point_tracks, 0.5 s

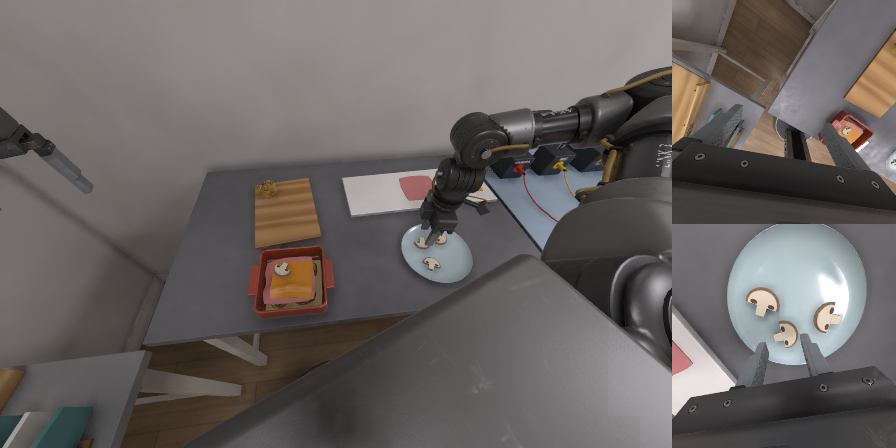R 260 28 636, 0 63 78, -5 78 -63, 45. L -470 -44 352, 0 62 78, 90 -35 27, 110. Base. Head -26 52. Camera 571, 0 -62 -78
0: (442.5, 203.4, 0.542)
1: (424.3, 223.8, 0.656)
2: (429.1, 242.3, 0.615)
10: (-73.3, 120.0, 0.258)
11: (85.7, 182.7, 0.370)
12: (-19.1, 208.6, 0.334)
base: (0.000, 0.000, 0.000)
head: (-0.456, 0.900)

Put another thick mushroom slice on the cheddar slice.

0: (441.3, 205.0, 0.547)
1: (423.6, 224.9, 0.661)
2: (428.2, 243.4, 0.620)
10: (-73.9, 120.8, 0.258)
11: (85.0, 183.1, 0.370)
12: (-19.5, 209.0, 0.335)
